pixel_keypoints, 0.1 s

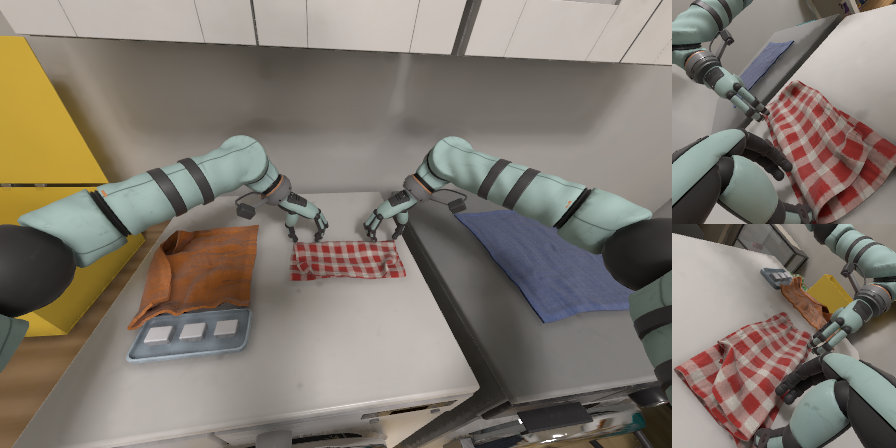R 114 29 524, -4 77 63, -99 5 -12, 37, tips 13 15 104, 18 64 105, 4 64 105. L -68 30 509, -4 77 64, -99 5 -13, 37, tips 13 -15 105, 18 -64 105, 3 -64 105. Base. Head -8 22. Camera 473, 4 -77 -63

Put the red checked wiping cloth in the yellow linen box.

R558452499558517498537519500t500500500i500500500m500501500 L467450500459519501481518499t500500500m500500500 B500500500
